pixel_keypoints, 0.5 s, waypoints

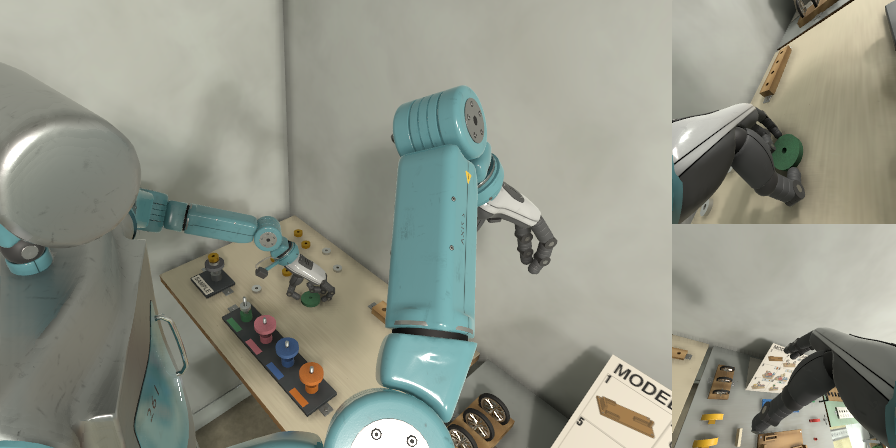R 189 51 580, -3 81 59, 98 -10 19, 96, tips 15 -12 123, 21 106 124, 4 106 125. L -66 196 1207, -3 81 59, -100 -7 5, 35, tips 15 -13 111, 15 -81 112, 6 -44 74. Base. Camera 1670, 3 -81 -59

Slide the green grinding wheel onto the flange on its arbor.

R674435500607567500691551500 L474560502466611502481613502t502490496i501505495m500500500 B500500500
